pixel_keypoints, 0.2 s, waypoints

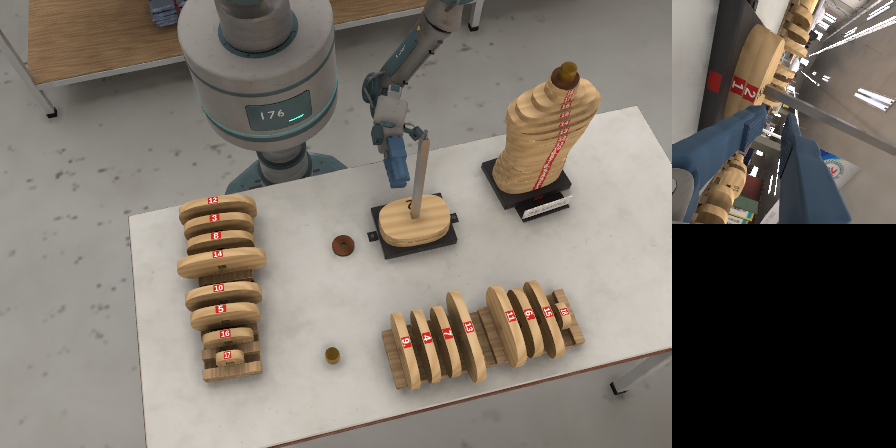R 146 -104 1391, 14 88 -45, 11 -47 -88, 23. Base. Camera 1283, -5 -48 -88

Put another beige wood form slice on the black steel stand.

R537372464548450473557435473 B500500500
